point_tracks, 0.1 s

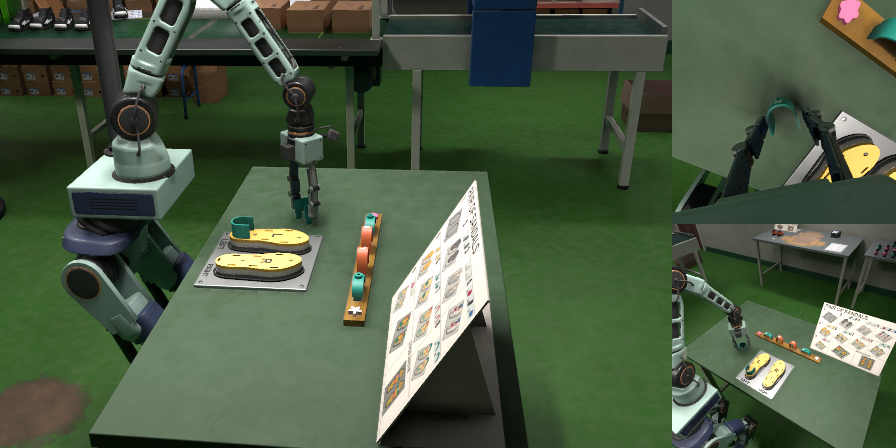R -77 -48 1835, 2 90 43, 61 33 -72, 61. Base. Camera 1616, -3 -90 -43
0: (301.4, 157.3, 1.783)
1: (294.1, 198.2, 1.864)
2: (313.2, 208.6, 1.806)
base: (0.000, 0.000, 0.000)

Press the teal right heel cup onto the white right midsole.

0: (301.4, 157.2, 1.783)
1: (297.3, 199.8, 1.854)
2: (309.9, 206.6, 1.816)
